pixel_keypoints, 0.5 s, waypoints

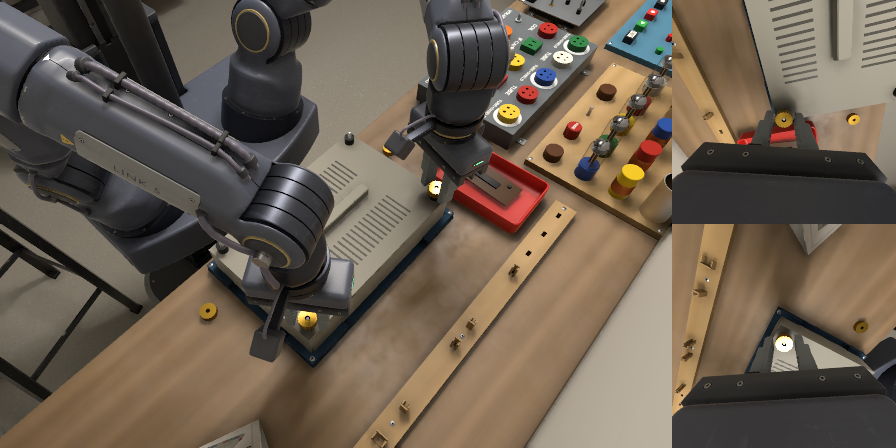R -35 115 591, 3 54 84, -99 -12 11, 29. L 147 -55 695, 3 55 84, -51 -71 48, 29. Base. Camera 639, -3 -55 -84

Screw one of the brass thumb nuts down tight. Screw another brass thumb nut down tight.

R462571500481614523460662476 L613353500583445481616437519 B500500500
